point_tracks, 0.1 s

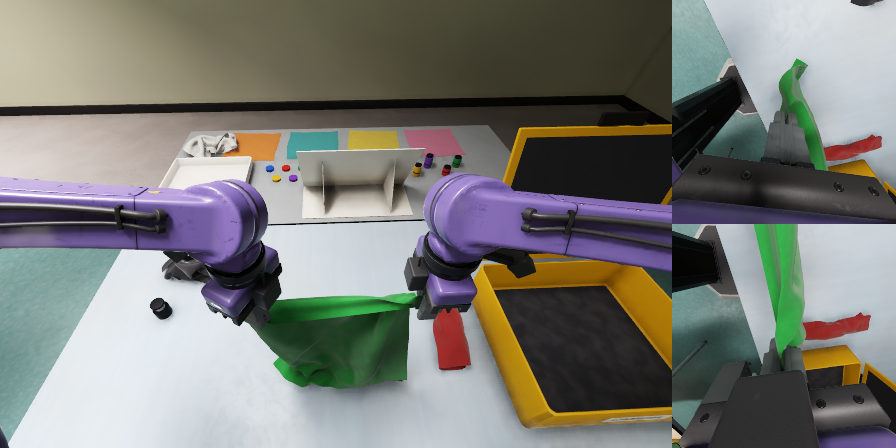R 142 132 468, 0 70 72, -6 -72 69, 7. L -120 142 458, 0 70 71, 45 -63 63, 2. Base. Head 9 46. Camera 789, 0 -70 -72
0: (445.4, 260.9, 0.382)
1: (427.4, 315.0, 0.459)
2: (422.8, 299.3, 0.478)
10: (240.0, 268.7, 0.373)
11: (261.7, 309.1, 0.465)
12: (252.8, 321.0, 0.451)
base: (0.000, 0.000, 0.000)
head: (0.151, 0.800)

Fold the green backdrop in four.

0: (468.0, 261.6, 0.395)
1: (446.2, 312.1, 0.474)
2: (442.3, 300.8, 0.488)
10: (269.4, 266.7, 0.381)
11: (284.9, 306.8, 0.474)
12: (277.1, 317.9, 0.460)
